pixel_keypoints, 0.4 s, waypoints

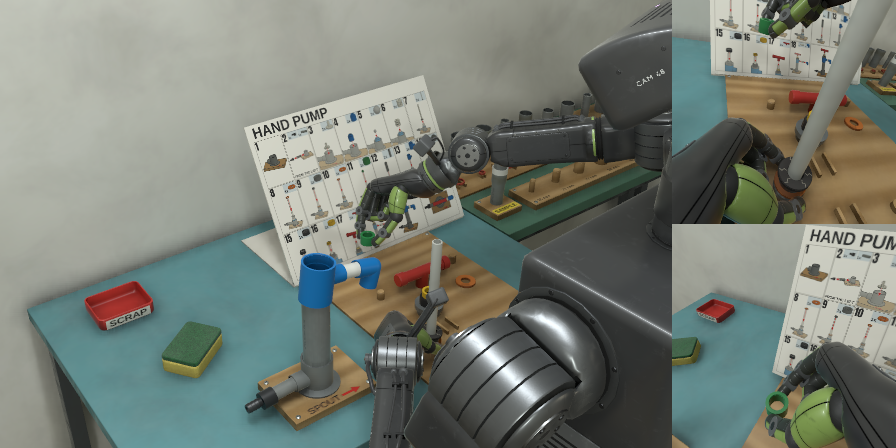R 57 19 1405, -40 92 7, -71 -35 61, 9, tips 16 30 124, 16 64 125, 7 45 62, -11 43 56, -22 42 51. L 150 191 1360, 61 31 73, 59 43 -68, 19, tips 16 -23 124, 15 -69 125, 7 -44 65, -10 -42 58, -22 -41 52. Base. Camera 902, 0 -85 -53

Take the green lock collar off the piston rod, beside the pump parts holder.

R549481541527578543518571538t502517495i503484494m500500500r500500500l501499501 L549649500595679504585668497t500493499i501506498m500500500r500500500l501501500 B500500500
